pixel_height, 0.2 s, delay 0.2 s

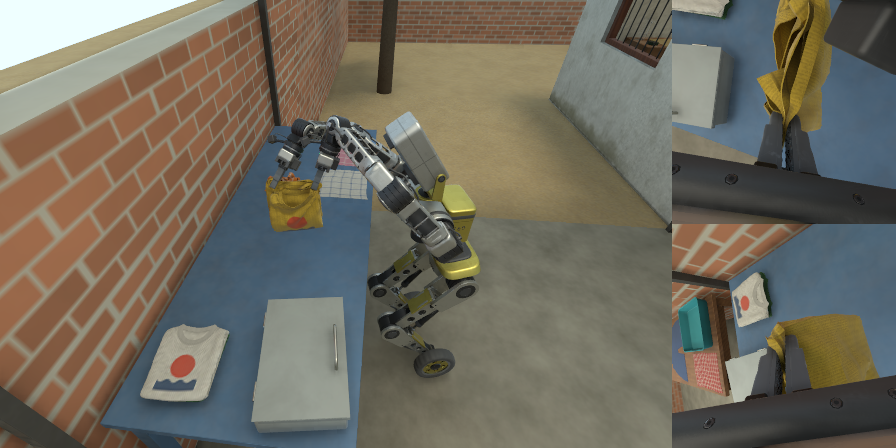R -219 650 976, -49 72 -49, 3 57 82, 6. L -79 649 968, -38 89 -23, 4 26 96, 6. Base. Camera 1013, -1 65 76, 100 1 0

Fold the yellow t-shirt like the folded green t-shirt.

R273184364500500500499 L314184365500500500499 B500500567
